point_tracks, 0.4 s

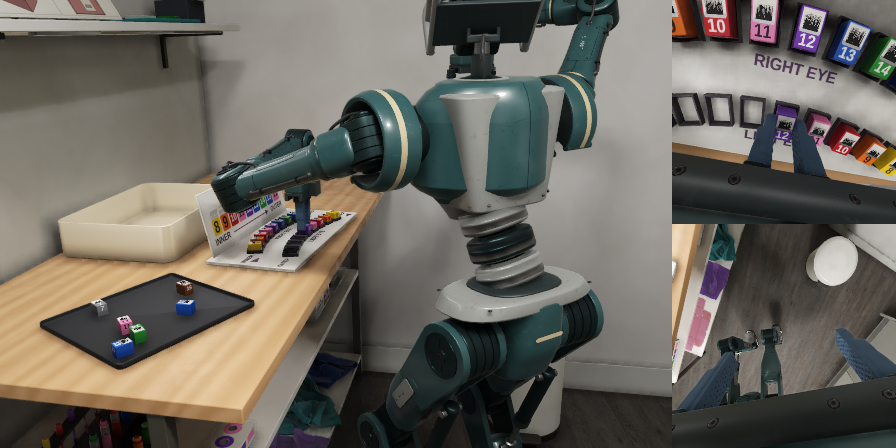R 356 -326 1625, 4 96 29, 89 -17 43, 110. L -81 0 1552, 4 95 30, 33 -29 90, 19. Base. Camera 1314, -4 -96 -29
0: (471.1, 52.5, 1.590)
1: (450.0, 101.6, 1.597)
2: (489.0, 97.6, 1.654)
10: (300.2, 176.4, 1.517)
11: (305.8, 220.6, 1.570)
12: (299.8, 225.1, 1.535)
base: (0.000, 0.000, 0.000)

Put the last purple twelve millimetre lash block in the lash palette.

0: (471.1, 52.5, 1.590)
1: (450.0, 101.6, 1.597)
2: (488.9, 97.6, 1.653)
10: (300.2, 178.4, 1.518)
11: (305.6, 222.7, 1.570)
12: (300.2, 226.8, 1.538)
